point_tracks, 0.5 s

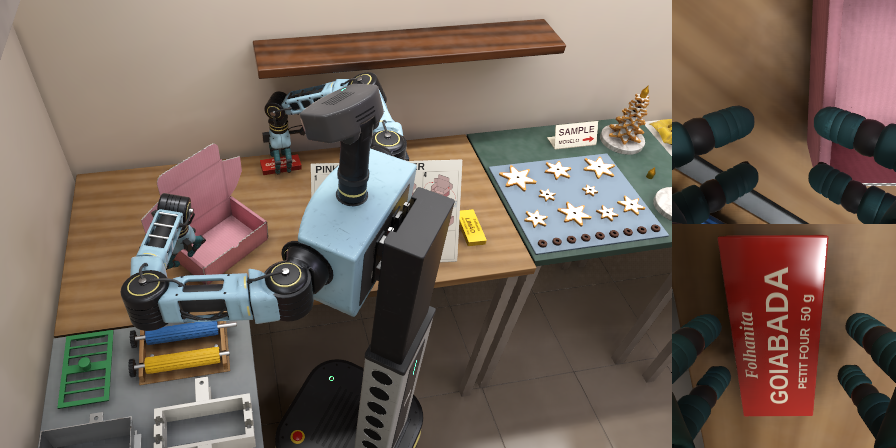R -183 -209 1984, -3 68 73, 26 71 -65, 73, tips 19 -45 131, 19 44 131, -19 44 131, -19 -44 131. L -418 90 1601, -15 58 80, 67 -54 51, 28, tips 19 22 109, 19 -22 109, -19 -22 109, -19 22 109. Base. Camera 1351, 3 -68 -73
0: (278.2, 131.1, 1.896)
1: (276.9, 151.0, 2.014)
2: (282.5, 169.0, 1.954)
3: (0.019, -0.045, 0.131)
4: (0.019, 0.044, 0.131)
5: (-0.019, 0.044, 0.131)
6: (-0.019, -0.044, 0.131)
10: (175.9, 231.5, 1.504)
11: (185.8, 251.7, 1.613)
12: (171.2, 262.0, 1.588)
13: (0.019, 0.022, 0.109)
14: (0.019, -0.022, 0.109)
15: (-0.019, -0.022, 0.109)
16: (-0.019, 0.022, 0.109)
base: (0.000, 0.000, 0.000)

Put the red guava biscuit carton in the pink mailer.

0: (278.0, 133.8, 1.910)
1: (276.7, 153.2, 2.028)
2: (282.2, 171.1, 1.969)
3: (0.019, -0.043, 0.131)
4: (0.019, 0.042, 0.131)
5: (-0.019, 0.042, 0.131)
6: (-0.019, -0.041, 0.131)
10: (175.8, 231.6, 1.504)
11: (185.7, 251.8, 1.613)
12: (171.3, 262.0, 1.588)
15: (-0.019, -0.023, 0.108)
16: (-0.019, 0.023, 0.109)
